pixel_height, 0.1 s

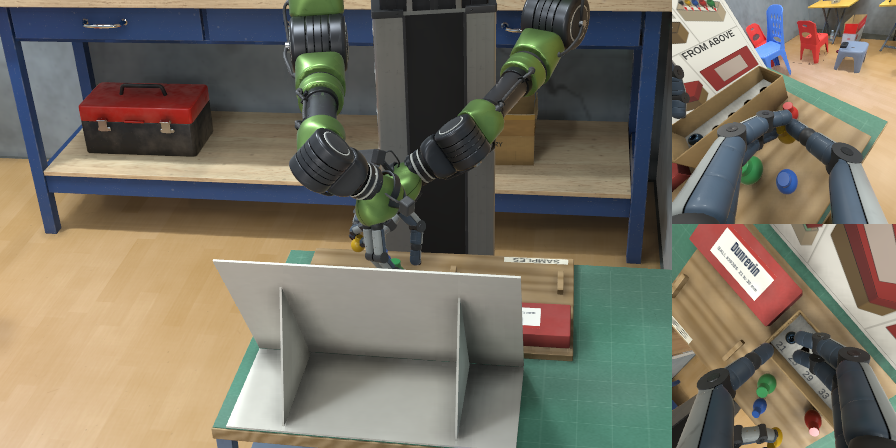R 48 961 1513, 31 94 -13, -73 14 -67, 21, tips 0 -20 146, 12 20 147, -12 17 147. L -24 983 1651, -66 47 -58, -51 28 81, 0, tips 0 10 144, 12 0 143, -12 -12 148. Base. Camera 1074, -3 50 86, 100 7 0

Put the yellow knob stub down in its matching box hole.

R404246140517508485497t500502500i500498499 L374222113502495520500t500492497i500501499m500515494 B500500500
